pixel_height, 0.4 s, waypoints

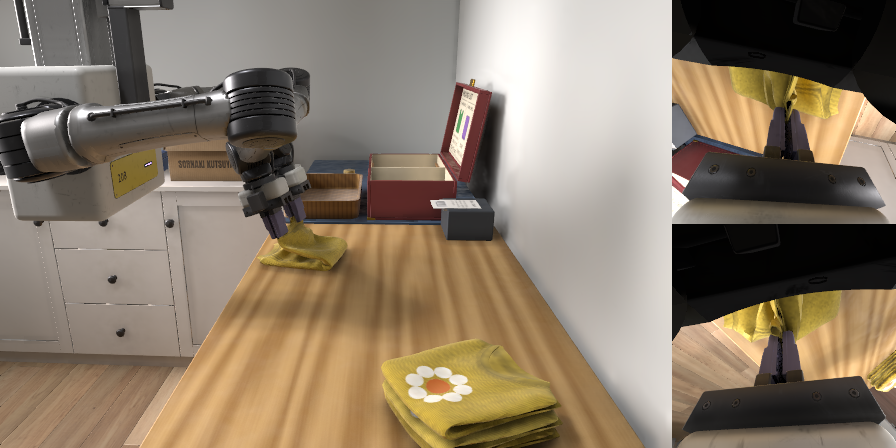R -127 350 1049, 33 94 -11, 89 -34 -29, 3. L -94 349 1150, 32 94 -11, -89 34 29, 4. Base. Camera 427, 0 31 95, 100 1 0

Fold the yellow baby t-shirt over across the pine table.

R274236062500500498497 L293221062500500498502 B500500500
